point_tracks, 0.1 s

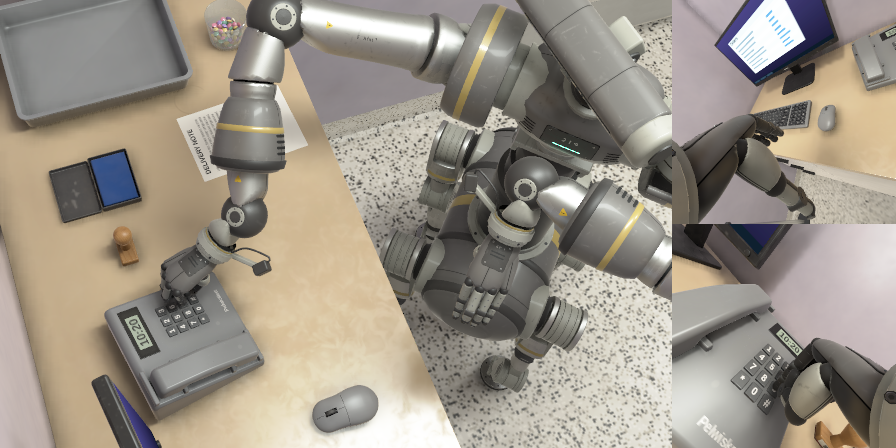R -259 129 1532, -28 55 79, -75 39 -53, 0, tips 17 37 67, 15 37 103, 5 36 62, -9 33 56, -19 32 50. L 203 95 1375, -8 44 89, 41 -80 43, 81, tips 13 10 103, 18 -89 104, 3 -90 105, -11 -90 102, -24 -88 86. Camera 1500, 8 -44 -89
0: (191.1, 263.3, 1.438)
1: (185.0, 297.7, 1.538)
2: (174.9, 302.9, 1.527)
3: (0.017, 0.037, 0.067)
4: (0.015, 0.037, 0.103)
5: (0.005, 0.036, 0.062)
6: (-0.009, 0.033, 0.056)
7: (-0.019, 0.032, 0.050)
10: (489.0, 253.2, 1.268)
11: (481.8, 258.7, 1.397)
12: (458.8, 314.7, 1.353)
13: (0.013, 0.010, 0.103)
14: (0.018, -0.089, 0.104)
15: (0.003, -0.090, 0.105)
16: (-0.011, -0.090, 0.102)
17: (-0.024, -0.088, 0.086)

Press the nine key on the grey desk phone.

0: (192.9, 262.6, 1.437)
1: (187.2, 296.4, 1.538)
2: (177.1, 301.7, 1.527)
4: (0.015, 0.040, 0.105)
6: (-0.009, 0.033, 0.055)
7: (-0.018, 0.032, 0.050)
10: (488.0, 253.7, 1.267)
11: (481.0, 259.2, 1.396)
12: (457.9, 315.3, 1.352)
